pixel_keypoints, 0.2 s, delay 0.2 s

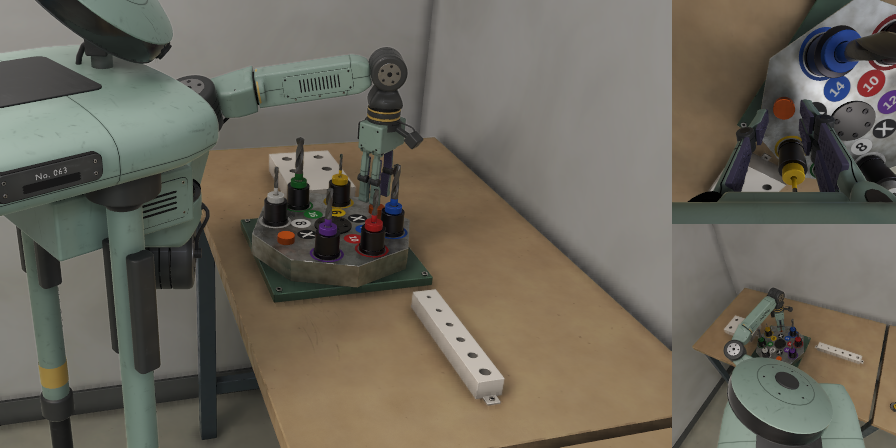R 82 -66 1666, -5 89 44, -61 32 -73, 40. Base. Camera 787, 5 -89 -44

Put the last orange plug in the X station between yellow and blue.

R549289473553373474534385473 B500500500
